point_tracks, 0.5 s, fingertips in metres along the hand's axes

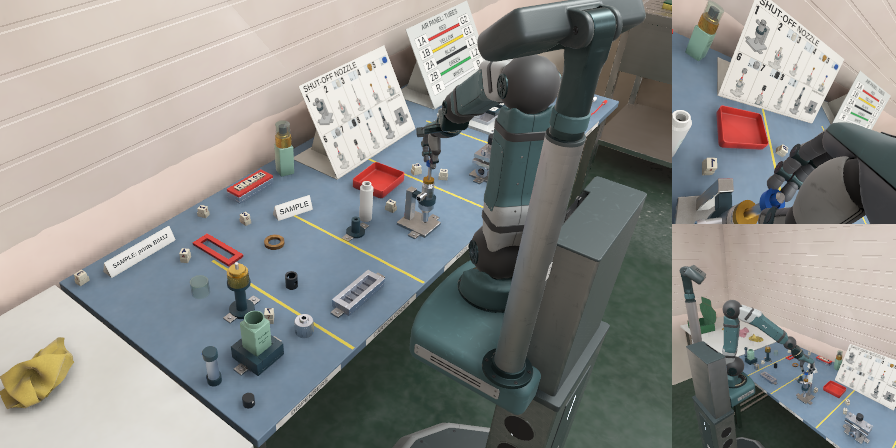R 244 -163 1613, 0 80 60, -15 -60 79, 16, tips 15 31 125, 24 62 125, 7 63 125. Base. Camera 1058, 0 -80 -60
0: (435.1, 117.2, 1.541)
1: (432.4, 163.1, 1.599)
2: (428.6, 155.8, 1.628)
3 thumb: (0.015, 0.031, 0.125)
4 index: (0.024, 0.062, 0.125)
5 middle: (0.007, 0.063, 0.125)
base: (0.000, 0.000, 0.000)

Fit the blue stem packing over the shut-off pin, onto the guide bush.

0: (433.4, 132.6, 1.566)
1: (430.0, 175.6, 1.630)
2: (427.9, 171.2, 1.647)
3 thumb: (0.016, 0.043, 0.122)
4 index: (0.023, 0.056, 0.124)
5 middle: (0.006, 0.058, 0.123)
